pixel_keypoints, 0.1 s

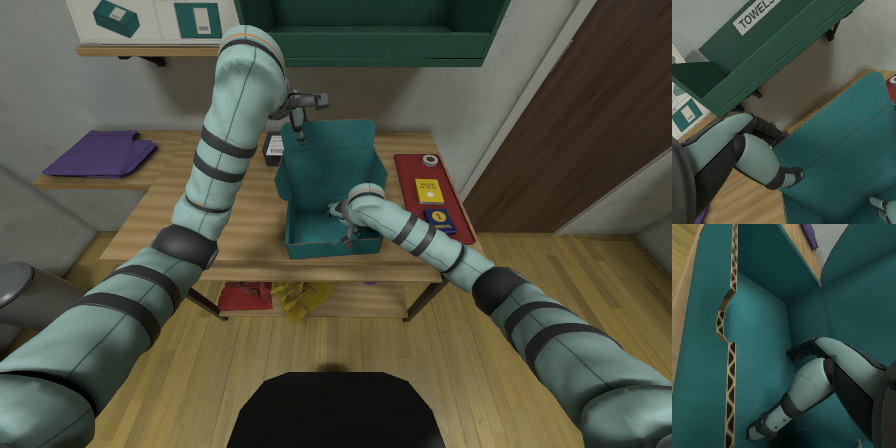R 23 0 652, 21 46 86, -71 -53 46, 81, tips 13 -15 101, 17 94 102, 4 94 103. L -70 -193 472, 16 44 89, 8 89 -45, 30, tips 13 -18 104, 18 -60 105, 4 -61 105. Base. Head 0 43. Camera 1314, 0 -60 -80

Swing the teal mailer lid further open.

R498466511520514506495487509t500500500i501499501m500500500 L445275503466373505466352499t500498500i500505500m500504500 B500500500
